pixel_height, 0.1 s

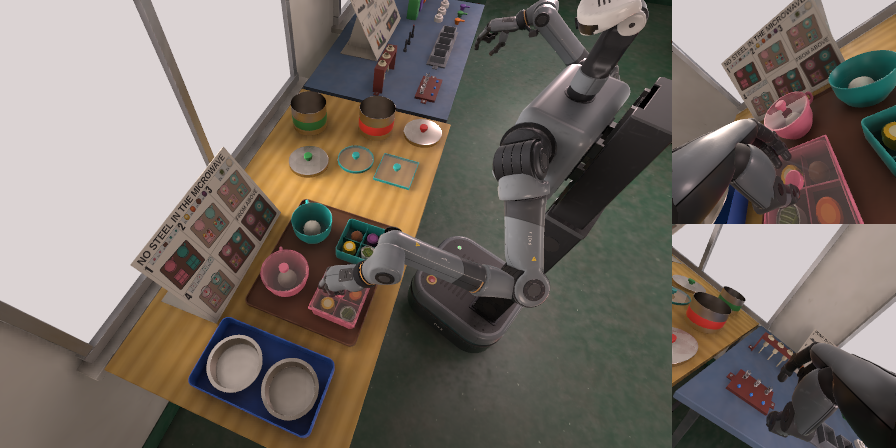R 566 790 1338, -23 97 10, -89 -25 37, 26, tips 17 17 123, 26 76 125, 6 43 74, -13 41 66. L 2 919 408, -2 100 3, 99 2 -10, 33, tips 16 -21 124, 26 -71 126, 6 -70 125, -13 -42 58. Base. Camera 1026, -1 83 56, 100 1 0

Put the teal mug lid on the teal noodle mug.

R484048236500500500501t500500500i500500500m500500500r500500500 L338271137500501500505t501501500i501497499m500495500r500501505 B500500500
